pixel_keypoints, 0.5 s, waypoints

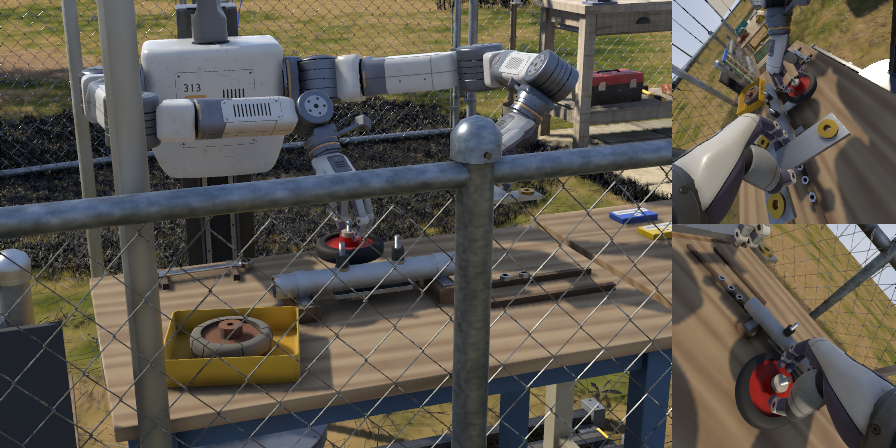R 27 9 1740, 2 95 32, 53 26 -81, 45, tips 15 17 124, 24 76 126, 6 77 125, -10 40 62, -22 40 57. L 277 -62 1709, 3 96 28, 96 -11 27, 34, tips 15 -22 125, 24 -71 125, 6 -71 125, -11 -43 56, -22 -42 51. Base. Camera 651, -2 -95 -31

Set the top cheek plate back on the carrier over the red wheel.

R513390496505480494522493497t500500500i500500500m500500500r500500503l501499502 L654345499663443498642446501t502469490i498516495m499516493r501501500l500500500 B500500500
